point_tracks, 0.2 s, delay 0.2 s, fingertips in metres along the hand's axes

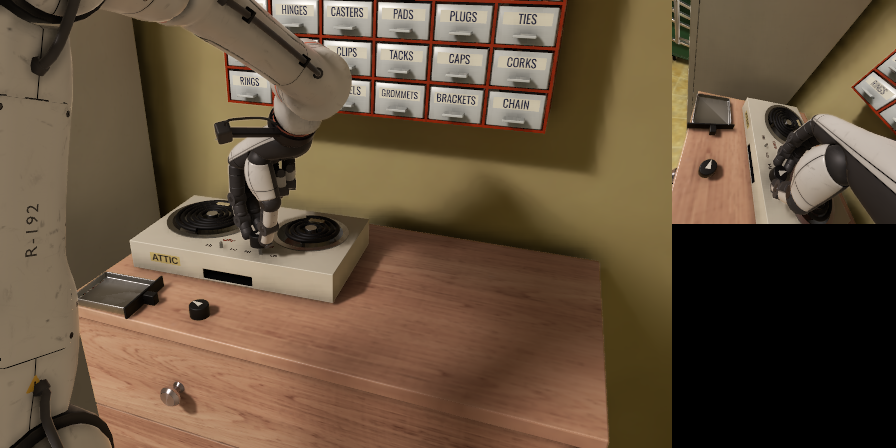R -121 11 916, 0 91 42, -52 -36 77, 19, tips 21 46 176, 34 86 178, 9 86 178, -15 61 80, -31 60 73. Base. Camera 505, 0 -90 -43
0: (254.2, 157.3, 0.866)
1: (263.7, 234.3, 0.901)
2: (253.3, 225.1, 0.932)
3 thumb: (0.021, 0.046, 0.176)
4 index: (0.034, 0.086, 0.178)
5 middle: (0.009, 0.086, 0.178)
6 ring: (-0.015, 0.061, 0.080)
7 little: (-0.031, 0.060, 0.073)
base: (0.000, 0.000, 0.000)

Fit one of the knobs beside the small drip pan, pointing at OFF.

0: (254.5, 161.9, 0.869)
1: (261.9, 236.5, 0.912)
2: (255.9, 230.5, 0.931)
3 thumb: (0.024, 0.070, 0.167)
4 index: (0.032, 0.073, 0.173)
5 middle: (0.009, 0.074, 0.172)
6 ring: (-0.015, 0.062, 0.079)
